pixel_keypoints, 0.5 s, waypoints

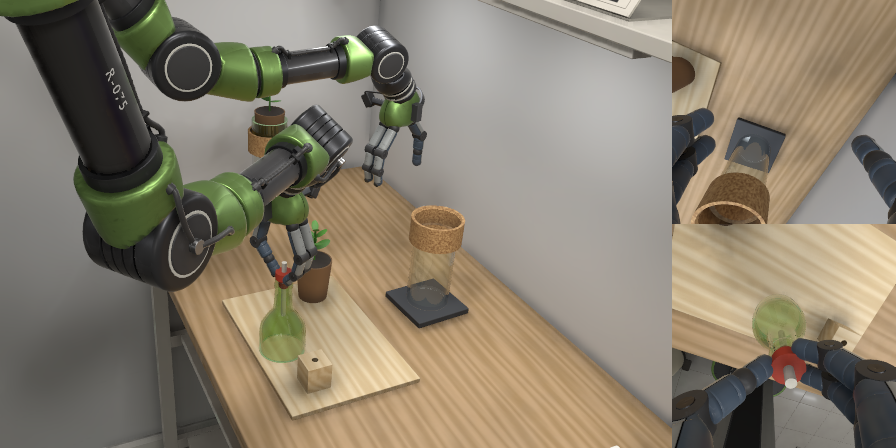R -82 72 1150, 1 91 42, 82 23 -52, 14, tips 0 -15 144, 12 14 146, -12 17 146. L 111 -106 1380, -5 88 47, 70 -31 65, 107, tips 0 63 145, 12 -62 147, -12 -62 147. Camera 778, 5 -88 -48

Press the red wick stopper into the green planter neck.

R444473505441576502451582508t500530482i500476487m500473488 L564322499581400501535428498t500500500i500499500m500500500
